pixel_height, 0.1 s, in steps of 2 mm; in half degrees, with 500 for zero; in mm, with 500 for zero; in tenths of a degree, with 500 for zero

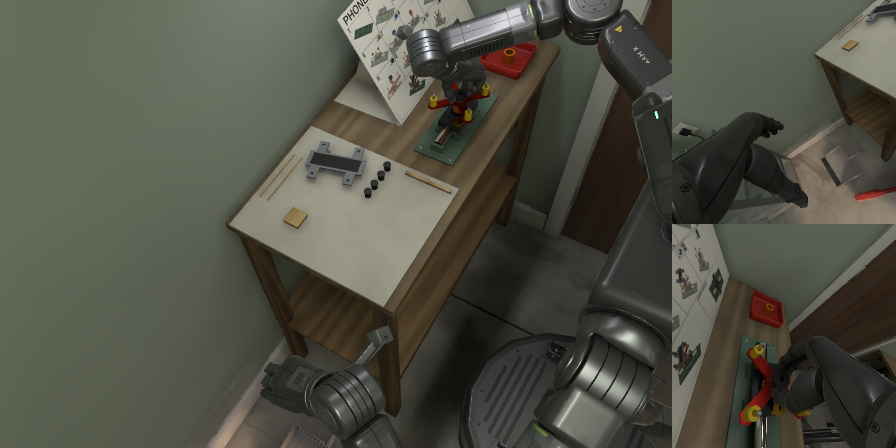R 177 1006 986, 3 100 3, 85 -4 53, 23, tips 15 26 124, 24 64 126, 6 64 125, -10 42 56, -22 42 51. L -138 940 294, 0 100 0, 82 0 -57, 96, tips 15 12 123, 21 -106 124, 4 -106 125, -13 -107 122, -28 -104 102. Base. Camera 1926, -9 84 54, 99 10 0

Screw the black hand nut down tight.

R459092460499520500485t504518495i498489497m501492497r500500500l500500500 L309391493500500500500 B500500500
